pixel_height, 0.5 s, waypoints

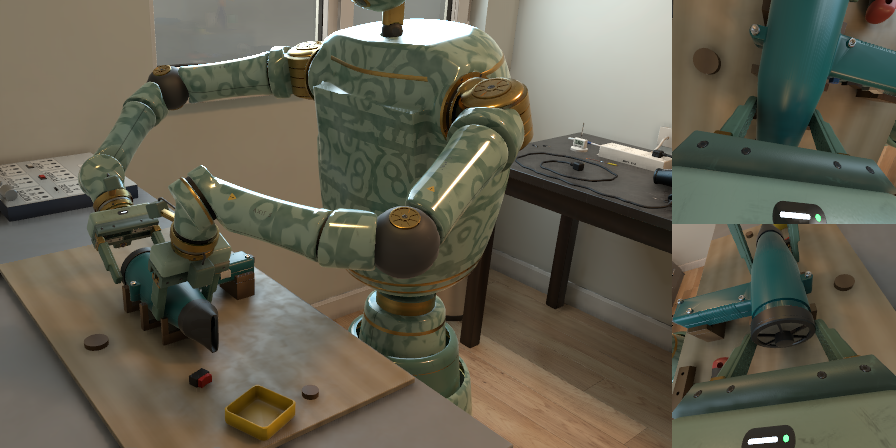R -315 523 1060, 50 57 -65, -79 -1 -61, 82. L -220 521 937, -22 94 26, 78 1 62, 72. Base. Camera 586, 1 37 93, 100 -4 0

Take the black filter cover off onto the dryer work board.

R136262063500500500490 L183303065500501500490 B500500500
